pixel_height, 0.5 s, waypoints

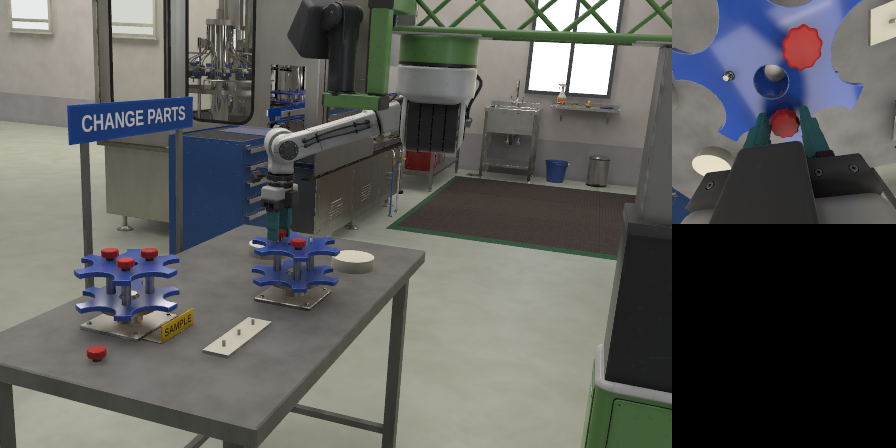R -121 443 1663, 0 100 0, -49 1 -87, 41. Base. Camera 604, 1 24 97, 100 -5 0

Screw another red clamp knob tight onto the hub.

R278232160500507500460 B500500500
